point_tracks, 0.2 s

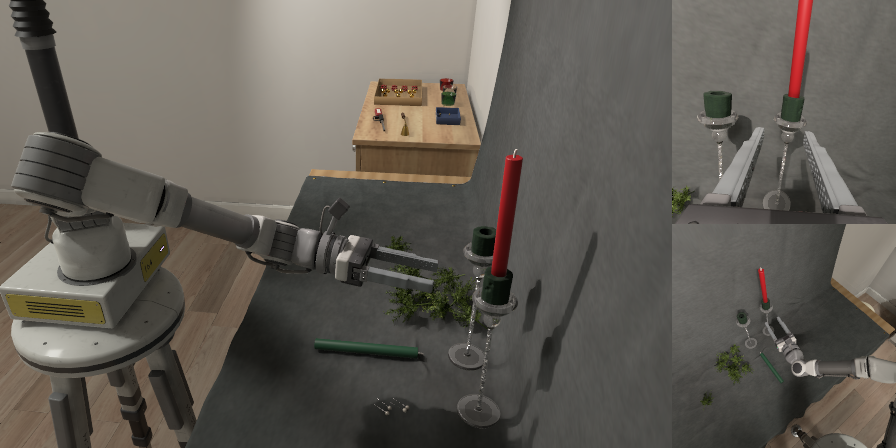R 142 78 813, 96 19 -22, -28 44 -85, 49. Camera 729, -1 -87 -50
0: (351.9, 257.5, 0.840)
1: (429.8, 262.5, 0.843)
2: (423.7, 286.0, 0.784)

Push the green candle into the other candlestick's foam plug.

0: (336.8, 253.5, 0.855)
1: (410.1, 268.2, 0.871)
2: (403.9, 291.3, 0.812)
